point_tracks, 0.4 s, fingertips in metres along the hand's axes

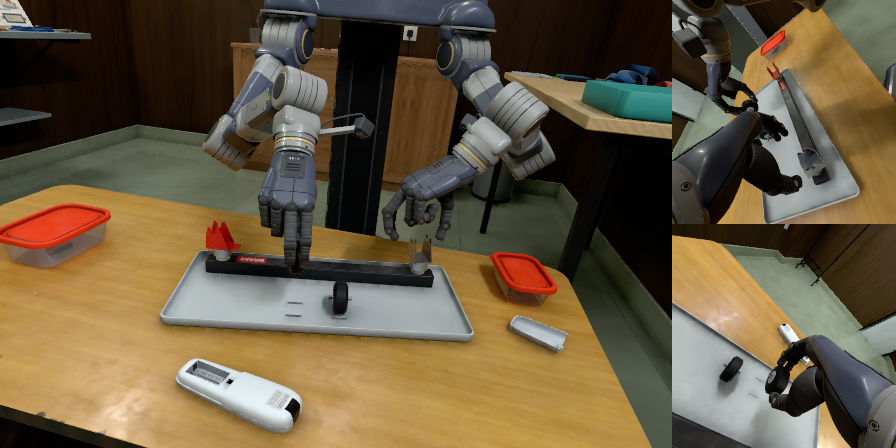R -57 37 642, -9 92 39, 2 39 -92, 41, tips 15 18 124, 24 74 125, 6 74 125, -10 42 56, -22 41 52. L 136 13 729, -8 91 40, 99 4 11, 64, tips 15 -7 124, 24 -87 126, 7 -86 125, -10 -40 66, -21 -39 60. Base. Camera 901, 8 -91 -40
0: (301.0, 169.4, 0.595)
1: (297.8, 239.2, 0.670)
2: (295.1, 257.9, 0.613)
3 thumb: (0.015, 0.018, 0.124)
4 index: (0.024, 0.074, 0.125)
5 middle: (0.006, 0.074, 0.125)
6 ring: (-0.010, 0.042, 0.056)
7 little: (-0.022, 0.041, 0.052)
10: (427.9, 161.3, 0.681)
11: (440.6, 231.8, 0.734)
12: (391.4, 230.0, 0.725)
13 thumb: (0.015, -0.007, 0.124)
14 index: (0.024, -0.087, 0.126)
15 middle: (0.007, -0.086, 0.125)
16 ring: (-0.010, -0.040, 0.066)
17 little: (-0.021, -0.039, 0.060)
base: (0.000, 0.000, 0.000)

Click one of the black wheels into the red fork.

0: (296.7, 130.6, 0.579)
1: (292.8, 208.0, 0.648)
2: (293.1, 220.4, 0.605)
3 thumb: (0.017, 0.041, 0.119)
4 index: (0.023, 0.061, 0.123)
5 middle: (0.006, 0.062, 0.122)
6 ring: (-0.011, 0.042, 0.056)
7 little: (-0.021, 0.040, 0.052)
10: (400.5, 165.4, 0.649)
11: (408.4, 232.4, 0.722)
12: (370.7, 243.7, 0.672)
14 index: (0.024, -0.086, 0.126)
17 little: (-0.022, -0.039, 0.059)
